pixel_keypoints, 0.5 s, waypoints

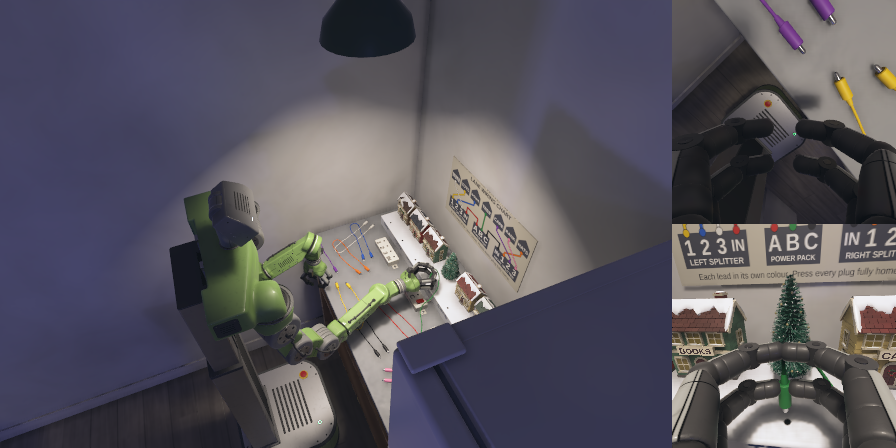R 398 193 1754, 90 -33 29, 44 62 -65, 0, tips 19 -6 132, 18 4 131, -18 11 130, -18 -11 130. L -78 252 1838, 7 70 71, 94 19 -28, 18, tips 18 17 131, 18 -17 131, -18 -17 130, -18 17 131. Base. Camera 1532, -7 -70 -71

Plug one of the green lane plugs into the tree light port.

R572588507595568509598577505t500520482i500471475m500473478r500528478 L478560500484588501478586499t500500500i500500500m500500500r500501500 B500500500
